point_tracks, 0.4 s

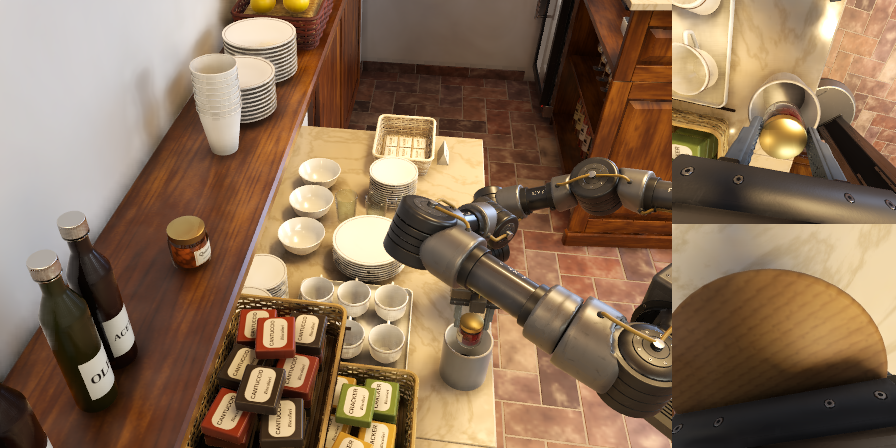R 359 163 1684, 0 76 65, -20 -63 75, 108. L 299 217 1416, 1 77 64, 99 9 -11, 53. Camera 1255, 0 -77 -64
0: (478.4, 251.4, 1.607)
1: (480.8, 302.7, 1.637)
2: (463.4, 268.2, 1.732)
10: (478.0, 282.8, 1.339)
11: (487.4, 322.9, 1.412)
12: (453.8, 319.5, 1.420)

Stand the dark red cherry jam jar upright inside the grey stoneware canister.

0: (478.3, 251.3, 1.606)
1: (479.9, 301.2, 1.640)
2: (463.9, 269.4, 1.728)
10: (473.8, 304.3, 1.380)
11: (480.9, 341.8, 1.454)
12: (452.6, 338.8, 1.462)
